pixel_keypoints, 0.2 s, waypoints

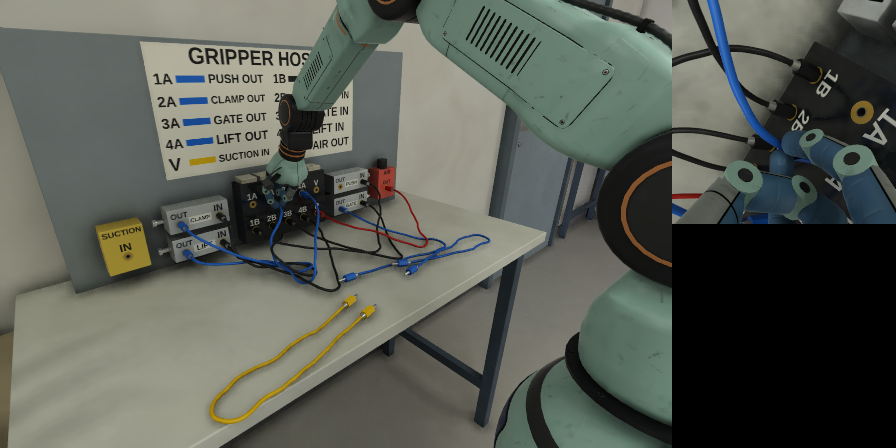R -142 -52 887, -28 70 66, -57 -67 48, 14, tips 0 28 101, 7 3 147, -8 3 147. Base. Camera 413, -1 -93 -37

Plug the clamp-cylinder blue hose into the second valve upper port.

R452409504447474501439459505t500500500i484494490m518496489 B500500500
